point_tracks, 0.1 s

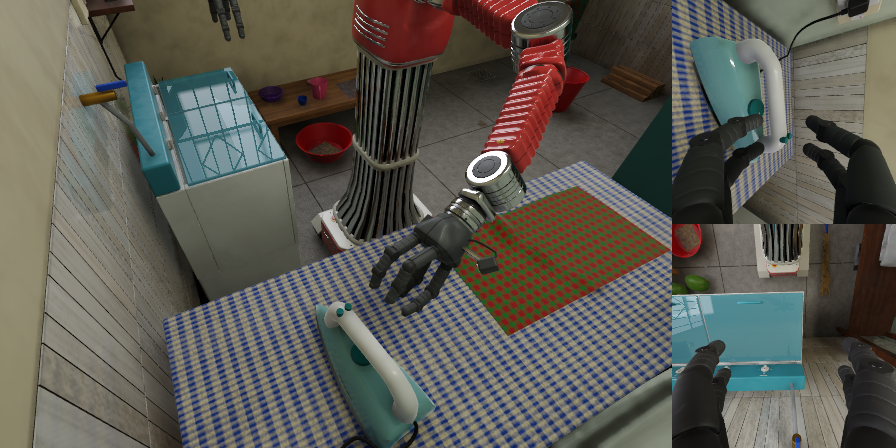R -290 -533 971, 1 68 74, 43 66 -61, 126, tips 18 -74 147, 18 74 147, -18 74 147, -18 -74 147. L 89 110 563, -67 74 0, -50 -45 -74, 47, tips 18 31 147, 18 -31 147, -18 -31 147, -18 31 147. Camera 670, -1 -68 -74
0: (215.0, -29.5, 0.882)
1: (220.2, 15.3, 1.016)
2: (233.4, 33.1, 0.926)
3: (0.018, -0.074, 0.147)
4: (0.018, 0.074, 0.147)
5: (-0.018, 0.074, 0.147)
6: (-0.018, -0.074, 0.147)
10: (444.4, 236.3, 0.563)
11: (383.9, 286.7, 0.539)
12: (400.5, 300.0, 0.588)
13: (0.018, 0.031, 0.147)
14: (0.018, -0.031, 0.147)
15: (-0.018, -0.031, 0.147)
16: (-0.018, 0.031, 0.147)

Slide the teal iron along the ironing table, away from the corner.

0: (215.2, -29.4, 0.883)
1: (220.2, 15.4, 1.016)
2: (233.5, 33.3, 0.926)
10: (439.4, 249.1, 0.568)
11: (382.7, 302.0, 0.535)
12: (396.5, 313.3, 0.588)
13: (0.018, 0.032, 0.147)
14: (0.018, -0.032, 0.147)
15: (-0.018, -0.032, 0.147)
16: (-0.018, 0.032, 0.147)
